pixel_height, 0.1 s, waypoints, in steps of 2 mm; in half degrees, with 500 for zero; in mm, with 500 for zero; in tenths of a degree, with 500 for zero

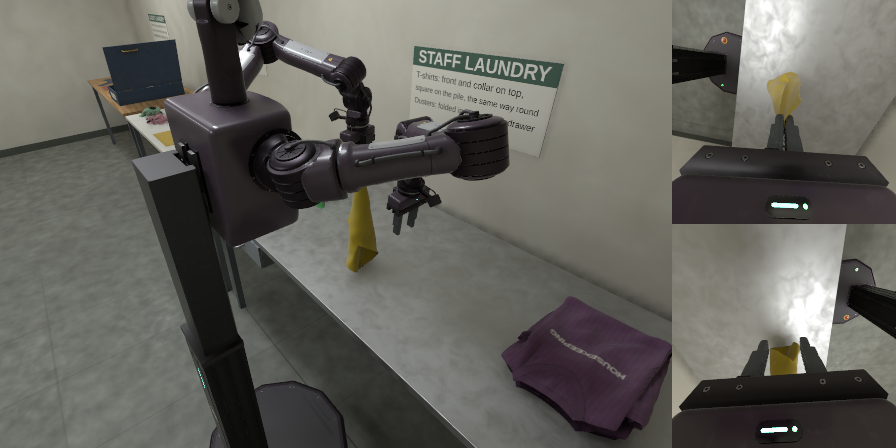R 168 585 898, -5 99 14, -80 5 -60, 44. L 50 489 1099, 0 100 0, 68 0 73, 2. Base. Camera 1693, -2 54 84, 100 4 0

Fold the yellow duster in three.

R398227551512517506500 L360165603501483500502 B500499500
